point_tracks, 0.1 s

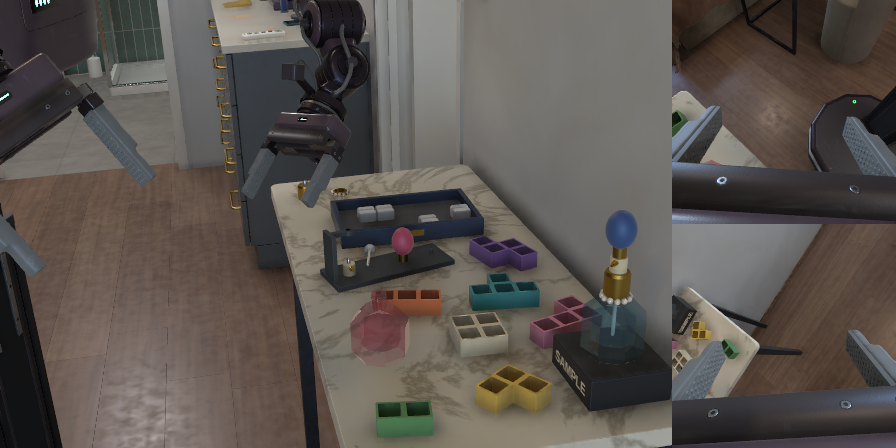R -201 -9 693, 63 76 17, -59 60 -54, 110. L -79 -44 1192, -42 86 -30, -73 -12 67, 110. Base. Camera 657, -5 -92 -39
0: (-17.6, 95.8, 0.673)
1: (143.1, 166.6, 0.728)
2: (23.2, 263.0, 0.658)
10: (315.3, 120.7, 1.228)
11: (247.4, 187.2, 1.236)
12: (311.9, 196.2, 1.148)
base: (0.000, 0.000, 0.000)

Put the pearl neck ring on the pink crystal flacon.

0: (-17.2, 95.2, 0.674)
1: (143.4, 165.9, 0.728)
2: (23.6, 262.1, 0.658)
10: (314.8, 119.2, 1.237)
11: (246.8, 184.9, 1.243)
12: (314.7, 196.6, 1.162)
